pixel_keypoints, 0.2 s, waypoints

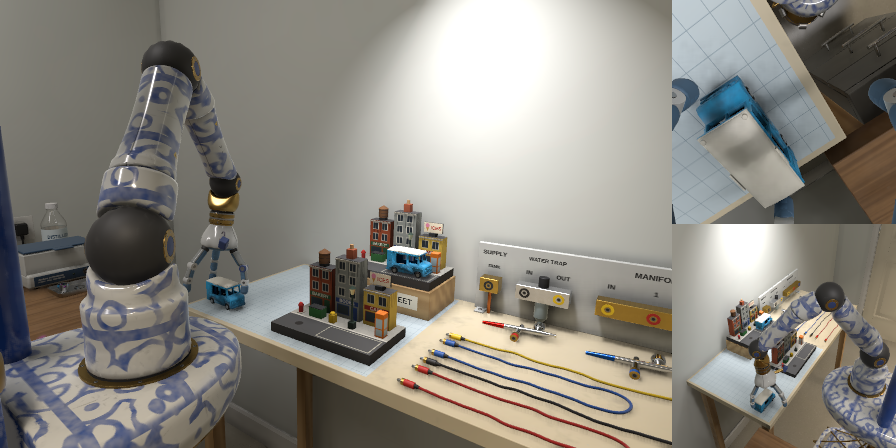R -297 148 1028, -12 99 6, -98 -13 15, 135, tips 0 -75 147, 65 38 147, -65 38 147. Base. Camera 1206, 1 -98 -19

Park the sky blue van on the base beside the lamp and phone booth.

R383533501409612501347597502t500499500i500500500m500500500 B500500500
